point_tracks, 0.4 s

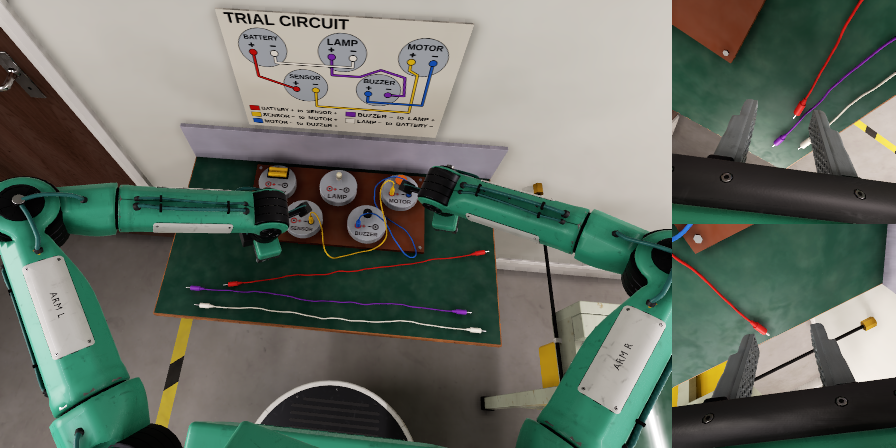R 282 -17 1002, 39 24 89, 24 -96 15, 46. L -180 53 976, -27 36 90, 32 91 -27, 46. Camera 1047, -1 -42 -91
0: (446.5, 201.4, 0.895)
1: (451.5, 229.1, 0.997)
2: (456.9, 202.5, 1.007)
10: (262.8, 228.1, 0.869)
11: (260.8, 259.4, 0.967)
12: (253.0, 233.0, 0.985)

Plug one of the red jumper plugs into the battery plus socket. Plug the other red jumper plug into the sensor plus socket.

0: (444.5, 218.1, 0.928)
1: (463.4, 243.0, 1.014)
2: (462.3, 216.6, 1.031)
10: (270.5, 241.7, 0.905)
11: (252.8, 273.2, 0.986)
12: (248.4, 246.6, 1.008)
